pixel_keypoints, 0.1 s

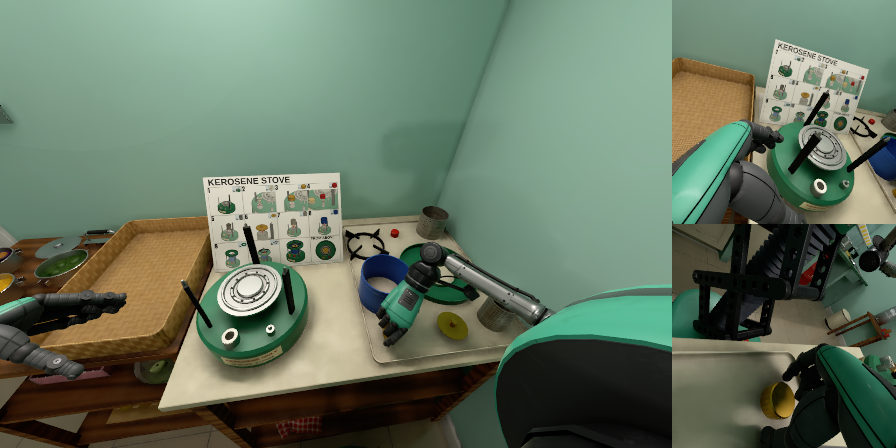R 145 269 568, -18 73 66, -58 47 -67, 39, tips 15 10 124, 15 84 125, 6 43 75, -10 40 66, -22 39 60. L -357 158 334, 77 37 52, 29 51 -81, 96, tips 15 12 123, 21 -106 124, 4 -106 125, -13 -107 122, -28 -104 102. Base. Head -23 35. Camera 580, 2 -79 -61

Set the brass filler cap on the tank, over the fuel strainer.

R574622500559645496552668505t500504500i500495500m500500500r500500500l500500500 L138637500 B500500500
